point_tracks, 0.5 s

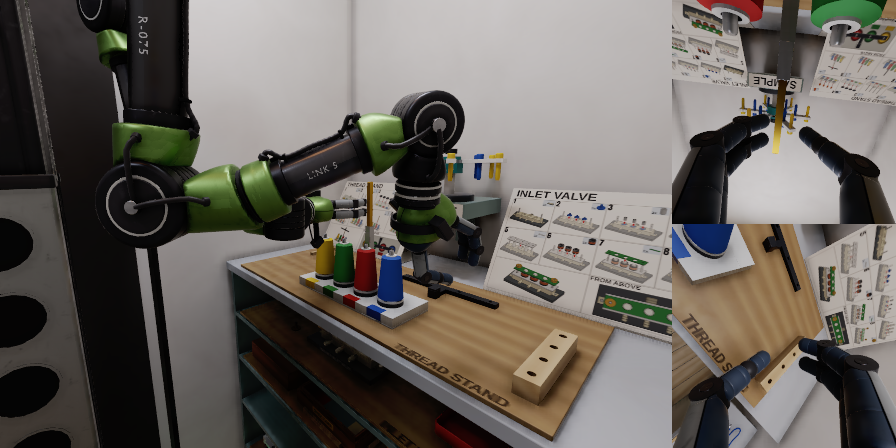R 190 67 489, 59 63 51, 70 -71 6, 30, tips 0 -24 145, 12 24 146, -12 23 147. L 45 -44 744, 80 -10 59, -60 -12 79, 32, tips 0 25 146, 12 -24 147, -12 -24 146. Base. Camera 327, -1 -98 -18
0: (421.1, 217.0, 0.427)
1: (444.2, 276.8, 0.487)
2: (465.7, 253.9, 0.490)
3: (0.000, -0.024, 0.145)
4: (0.012, 0.024, 0.146)
5: (-0.012, 0.023, 0.147)
10: (311.3, 208.7, 0.673)
11: (346.8, 204.1, 0.765)
12: (360.7, 205.7, 0.723)
13: (0.000, 0.025, 0.146)
14: (0.012, -0.024, 0.147)
15: (-0.012, -0.024, 0.146)
base: (0.000, 0.000, 0.000)

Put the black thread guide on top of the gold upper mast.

0: (410.6, 204.7, 0.554)
1: (425.5, 251.4, 0.623)
2: (451.0, 241.4, 0.601)
3: (0.000, -0.026, 0.146)
4: (0.012, 0.025, 0.147)
5: (-0.012, 0.024, 0.147)
10: (306.4, 162.3, 0.756)
11: (339.9, 175.4, 0.845)
12: (351.2, 174.8, 0.801)
13: (0.000, 0.026, 0.145)
14: (0.012, -0.024, 0.146)
